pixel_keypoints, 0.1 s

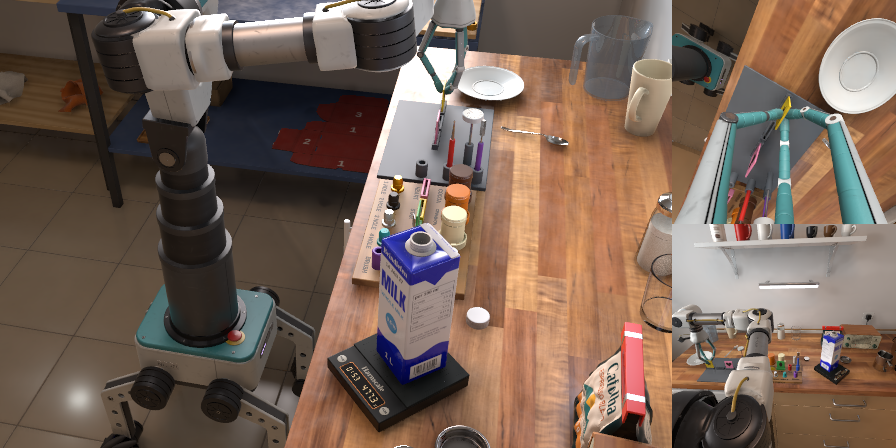R 222 -275 1595, 0 77 64, 98 13 -16, 0, tips 0 -7 199, 4 3 199, -4 3 199. Base. Camera 1770, 0 -77 -63

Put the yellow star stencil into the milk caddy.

R614200492600282493618285491t500516494i481487491m519487491 B500500500
